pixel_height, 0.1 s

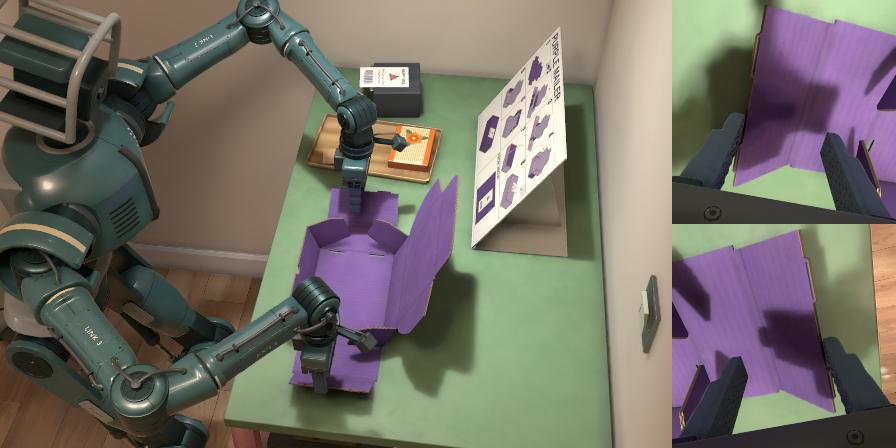R -61 1329 927, 2 100 7, -17 8 -98, 61. L 4 1328 1357, -1 100 -5, -14 -5 -99, 61. Base. Camera 1391, -2 72 69, 100 3 0

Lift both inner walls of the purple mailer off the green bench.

R324358072502500500499 L355197073498500500498 B500500500
